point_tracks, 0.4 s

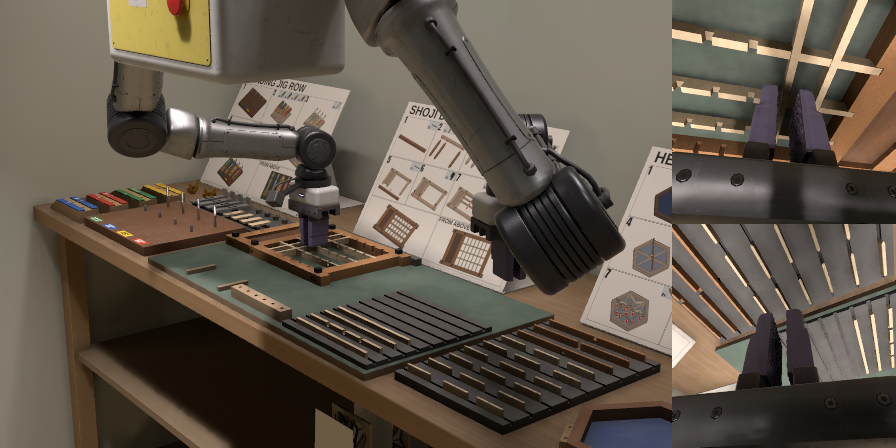R 233 59 1363, 1 96 28, -93 10 -34, 9. L -41 26 1907, 1 97 26, -59 -21 78, 14. Base. Camera 581, -1 -96 -27
0: (512.2, 180.3, 1.330)
1: (517.7, 265.9, 1.368)
2: (499.0, 268.4, 1.358)
10: (312.5, 174.5, 1.876)
11: (308.0, 235.0, 1.921)
12: (318.4, 238.9, 1.894)
base: (0.000, 0.000, 0.000)

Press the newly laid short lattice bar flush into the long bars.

0: (512.2, 180.3, 1.330)
1: (517.8, 265.9, 1.368)
2: (498.7, 268.5, 1.358)
10: (313.1, 170.6, 1.865)
11: (308.7, 231.4, 1.910)
12: (318.9, 235.3, 1.884)
